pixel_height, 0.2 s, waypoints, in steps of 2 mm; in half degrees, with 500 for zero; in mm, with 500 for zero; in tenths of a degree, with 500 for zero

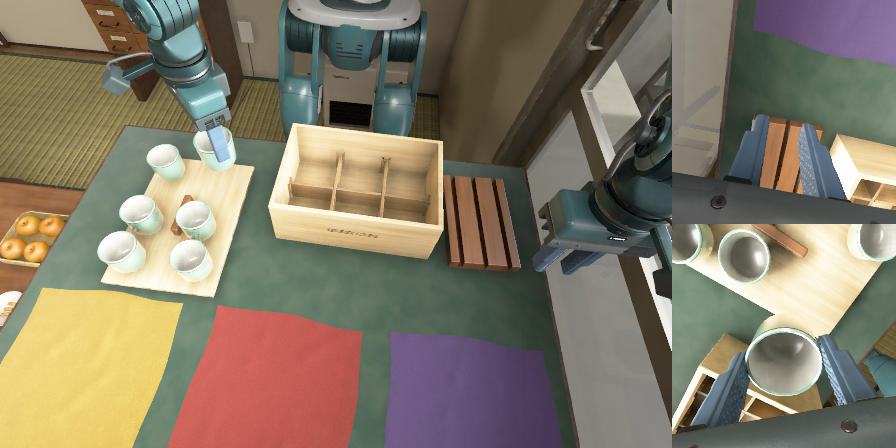R -188 422 411, -1 100 0, -59 0 81, 58. L 294 419 201, 0 100 0, -99 0 13, 26. Base. Camera 1342, 2 85 52, 100 -2 0

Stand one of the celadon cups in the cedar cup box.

R239139464500500500489 L555262461 B500500500
